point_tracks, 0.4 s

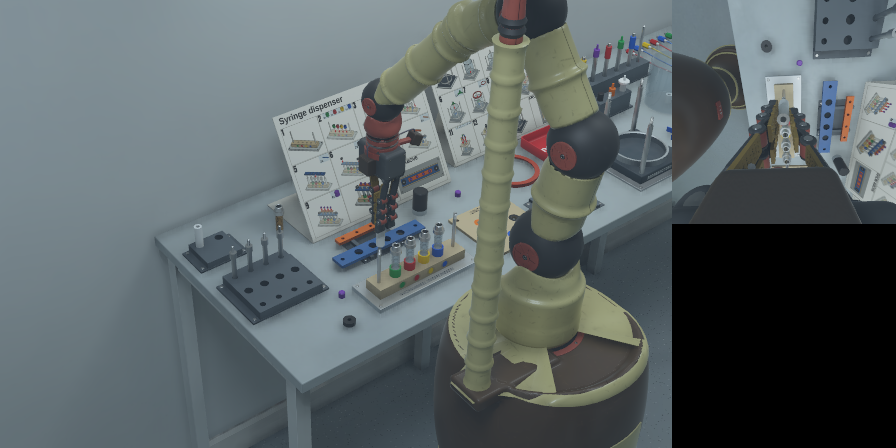R 91 -11 2131, 1 80 59, -59 -47 65, 15. Base. Camera 1460, -1 -81 -59
0: (380.7, 168.2, 2.059)
1: (385.1, 221.4, 2.119)
2: (374.5, 213.4, 2.142)
base: (0.000, 0.000, 0.000)

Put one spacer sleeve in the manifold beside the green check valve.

0: (379.7, 173.3, 2.065)
1: (381.9, 224.6, 2.130)
2: (375.7, 219.9, 2.143)
